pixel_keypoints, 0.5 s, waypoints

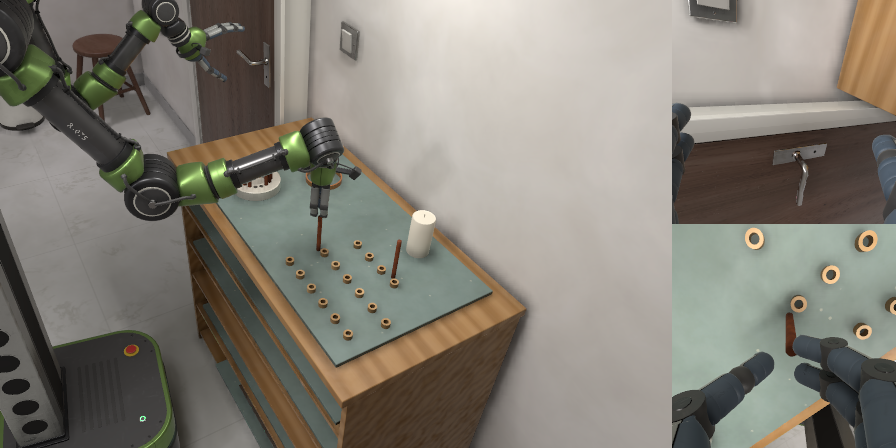R -36 -38 1354, -7 77 64, -11 63 -77, 14, tips 0 -16 145, 12 15 146, -12 14 147. L -297 -478 1613, 74 0 67, -37 84 40, 126, tips 0 75 145, 12 -74 147, -12 -74 147. Base. Camera 1825, 6 -77 -63

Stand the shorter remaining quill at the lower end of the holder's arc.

R489416497487474495486484499t500501500i500500501m500500500 L355230500 B500500500
